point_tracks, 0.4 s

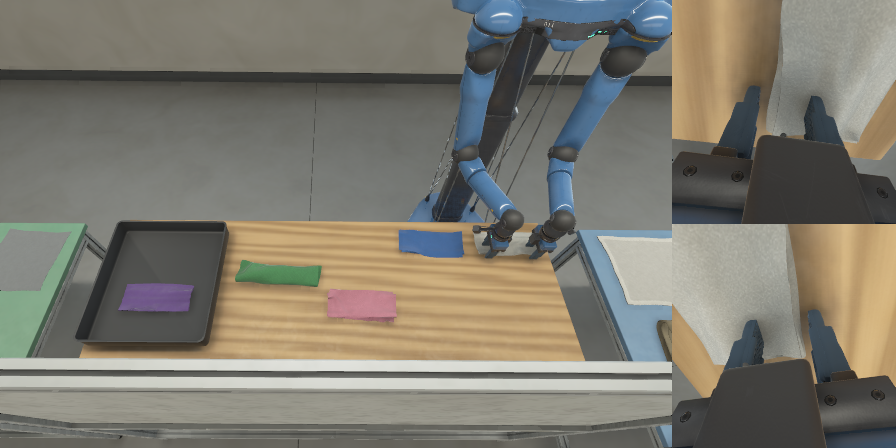R 597 101 1438, -1 51 86, -1 86 -51, 45. L 771 105 1438, 0 52 86, 2 -86 52, 45. Base. Camera 1278, 1 -54 -84
0: (498.9, 234.0, 1.334)
1: (485.2, 241.4, 1.454)
2: (488.5, 256.2, 1.421)
10: (546.4, 234.8, 1.335)
11: (529.0, 242.4, 1.455)
12: (533.3, 257.1, 1.422)
base: (0.000, 0.000, 0.000)

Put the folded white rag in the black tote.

0: (498.1, 234.9, 1.341)
1: (484.6, 242.2, 1.461)
2: (487.9, 257.0, 1.428)
10: (545.9, 235.0, 1.338)
11: (528.6, 242.6, 1.458)
12: (532.9, 257.3, 1.424)
